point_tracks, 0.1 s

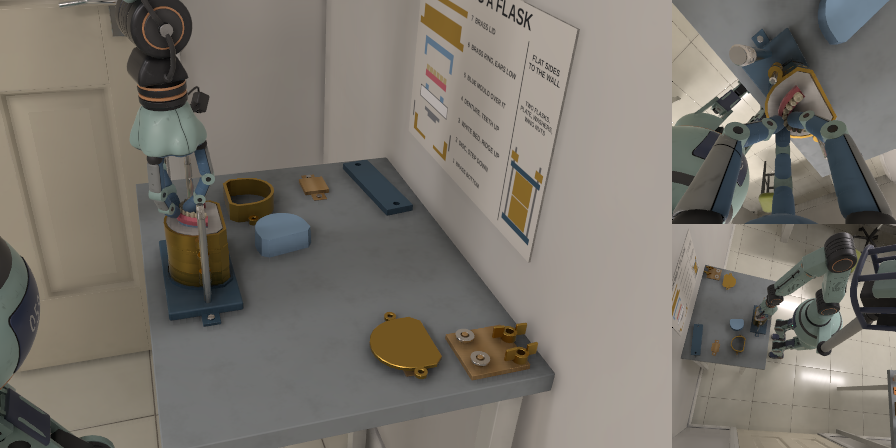R -216 -26 947, -1 85 53, 67 40 -62, 4, tips 0 -8 146, 13 6 147, -8 3 147. Base. Camera 605, 3 -85 -53
0: (165.9, 122.6, 0.882)
1: (171.9, 200.6, 0.954)
2: (181.3, 207.4, 0.939)
3: (0.000, -0.008, 0.146)
4: (0.013, 0.006, 0.147)
5: (-0.008, 0.003, 0.147)
base: (0.000, 0.000, 0.000)

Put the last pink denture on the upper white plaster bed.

0: (166.3, 126.2, 0.885)
1: (173.0, 204.3, 0.955)
2: (180.8, 210.0, 0.943)
3: (0.000, -0.003, 0.143)
4: (0.002, 0.001, 0.142)
5: (0.002, -0.001, 0.142)
